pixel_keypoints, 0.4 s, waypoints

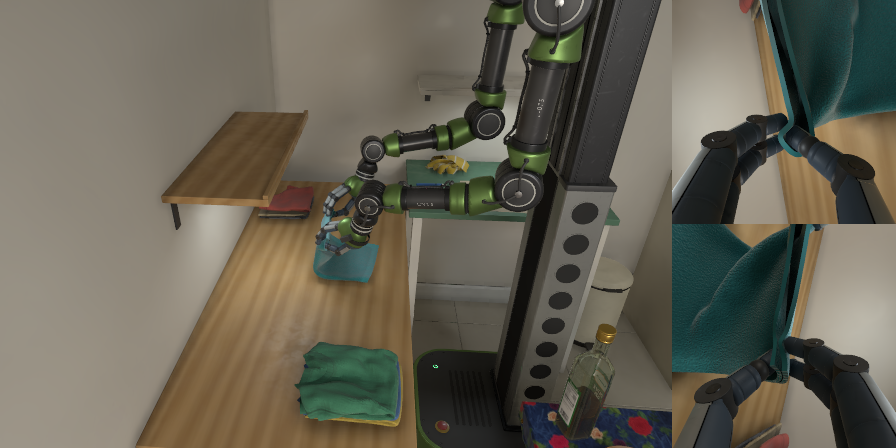R -18 -36 1534, -73 68 -10, -47 -59 -66, 0, tips 0 -9 146, 12 8 147, -12 7 147. L -35 49 1391, -70 23 68, 45 88 17, 0, tips 0 9 146, 12 -5 147, -12 -5 148. Base. Camera 891, -1 -86 -51

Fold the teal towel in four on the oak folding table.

R537420478511463480508456480t500528484i500478489m500478489 L536485476506506477503497478t500473485i500520489m500522488 B500500500
